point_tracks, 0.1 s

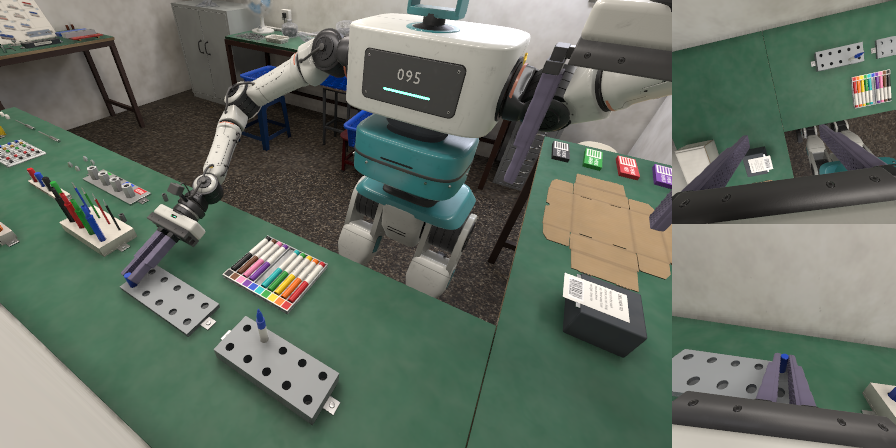R -450 112 719, -50 77 -40, -86 -36 38, 14. L 264 -36 347, -3 76 65, -82 -39 42, 128. Base. Camera 604, 3 -76 -65
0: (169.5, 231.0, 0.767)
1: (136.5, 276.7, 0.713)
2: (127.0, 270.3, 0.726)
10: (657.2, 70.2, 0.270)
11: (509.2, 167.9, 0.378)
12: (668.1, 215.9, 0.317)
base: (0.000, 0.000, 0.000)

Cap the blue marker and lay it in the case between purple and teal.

0: (167.9, 221.9, 0.743)
1: (131.6, 267.0, 0.692)
2: (125.8, 263.2, 0.699)
10: (657.5, 69.8, 0.270)
11: (509.4, 167.7, 0.378)
12: (668.3, 215.7, 0.317)
